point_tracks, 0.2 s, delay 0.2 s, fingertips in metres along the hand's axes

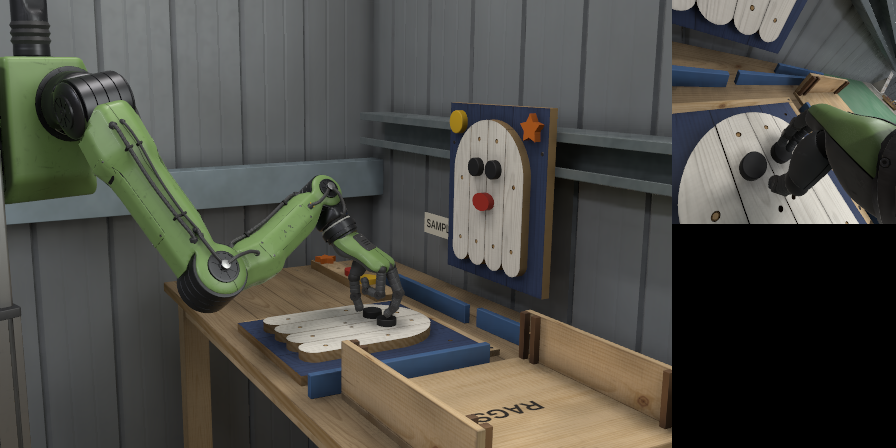R 70 150 1462, 1 98 19, 89 8 -45, 44, tips 15 18 124, 24 76 125, 7 77 126, -10 40 66. Base. Camera 486, 0 -98 -19
0: (373.2, 240.7, 1.440)
1: (357.5, 303.1, 1.477)
2: (389.4, 307.4, 1.448)
3 thumb: (0.015, 0.018, 0.124)
4 index: (0.024, 0.076, 0.125)
5 middle: (0.007, 0.077, 0.126)
6 ring: (-0.010, 0.040, 0.066)
base: (0.000, 0.000, 0.000)

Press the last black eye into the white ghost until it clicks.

0: (385.7, 240.9, 1.428)
1: (370.3, 303.2, 1.467)
2: (400.6, 308.7, 1.433)
3 thumb: (0.015, 0.017, 0.124)
4 index: (0.024, 0.075, 0.126)
5 middle: (0.006, 0.076, 0.125)
6 ring: (-0.010, 0.040, 0.065)
base: (0.000, 0.000, -0.001)
